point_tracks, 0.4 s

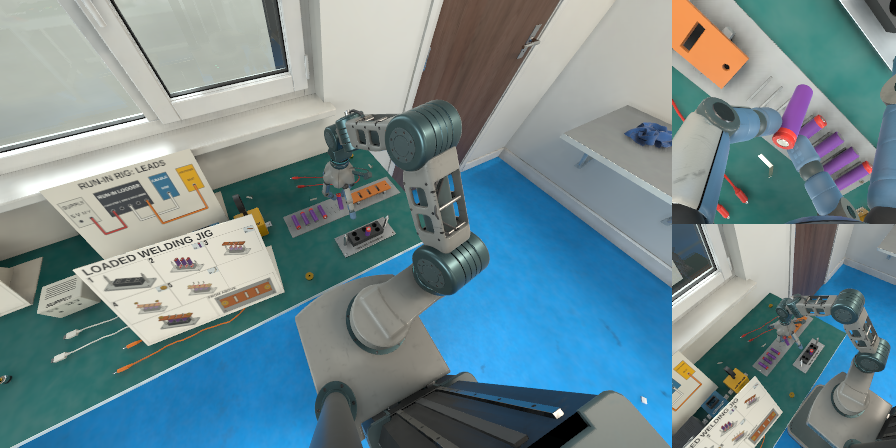R 10 -110 848, -1 52 85, -89 38 -24, 14, tips 0 -16 157, 111 0 149, 0 17 157, -114 0 146. Base. Head -23 57. Camera 766, 0 -54 -84
0: (338.3, 171.1, 0.746)
1: (341.6, 192.3, 0.852)
2: (333.6, 195.5, 0.844)
3: (0.000, -0.016, 0.157)
4: (0.111, 0.000, 0.149)
5: (0.000, 0.017, 0.157)
6: (-0.114, 0.000, 0.146)
base: (0.000, 0.000, 0.000)
head: (-0.399, 1.001)

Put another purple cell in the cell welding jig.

0: (362.8, 187.5, 0.703)
1: (359.5, 205.8, 0.813)
2: (354.6, 207.9, 0.807)
3: (0.000, -0.012, 0.155)
4: (0.107, 0.000, 0.151)
5: (0.000, 0.010, 0.154)
6: (-0.114, 0.000, 0.147)
head: (-0.398, 0.999)
